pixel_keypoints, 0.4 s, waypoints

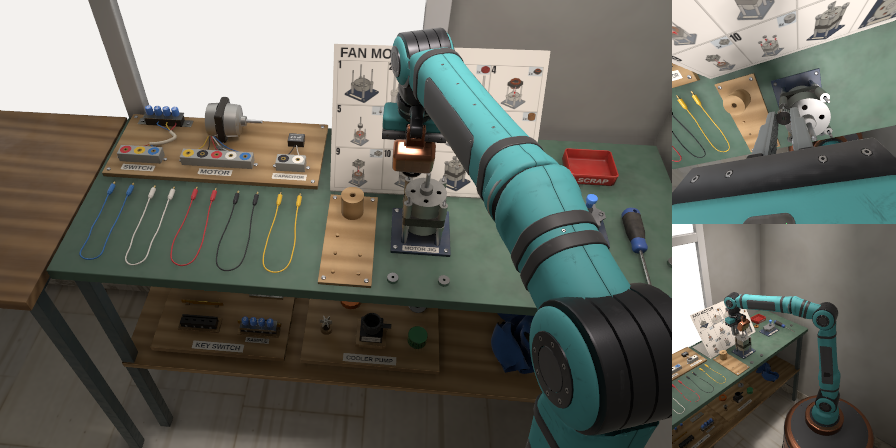R 139 -111 1071, 2 67 75, 99 8 -10, 19. Camera 882, -1 -67 -75

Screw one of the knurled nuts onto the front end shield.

R578336506567412505578414506
